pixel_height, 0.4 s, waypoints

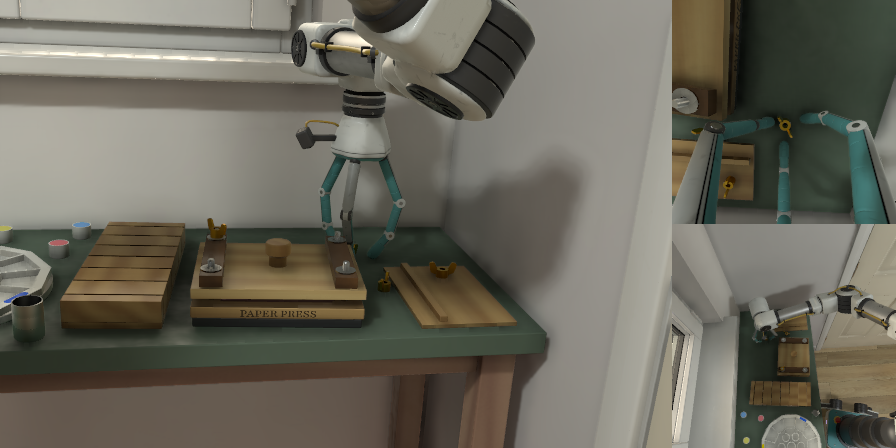R 46 368 1035, 0 100 0, 26 0 97, 44, tips 0 -23 199, 30 17 199, -23 14 199. Base. Camera 380, 2 30 95, 100 -5 0

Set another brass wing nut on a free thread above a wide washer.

R353250014500500500496t500498501i494497500m501499500 B500500500
